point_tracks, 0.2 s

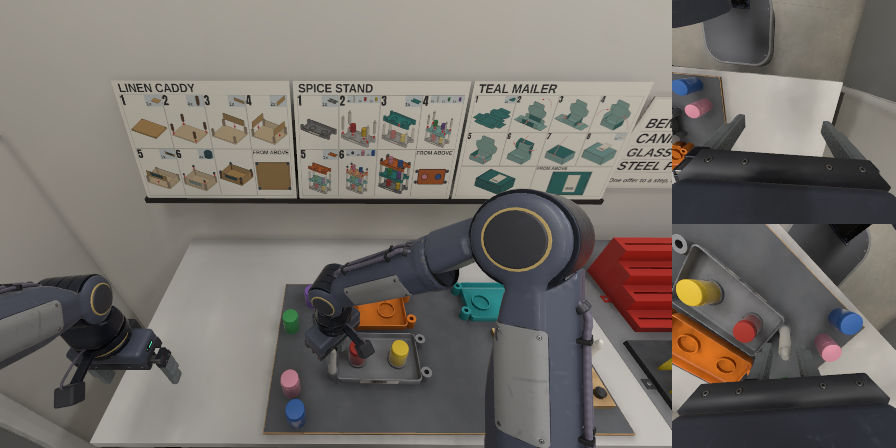R -6 280 682, -1 75 66, -71 46 -53, 33. L -347 270 557, 0 75 66, -100 0 0, 110. Base. Head 0 41. Camera 788, 0 -75 -66
0: (332.1, 321.2, 0.602)
1: (340.7, 343.0, 0.696)
2: (323.3, 359.6, 0.667)
10: (108.3, 340.5, 0.478)
11: (103.9, 374.6, 0.557)
12: (176.8, 374.7, 0.557)
base: (0.000, 0.000, 0.000)
head: (0.001, 0.716)

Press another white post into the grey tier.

0: (343.3, 307.4, 0.579)
1: (351.3, 331.3, 0.673)
2: (332.4, 349.3, 0.643)
10: (108.3, 340.5, 0.478)
11: (103.8, 374.7, 0.557)
12: (176.7, 374.8, 0.557)
head: (-0.002, 0.717)
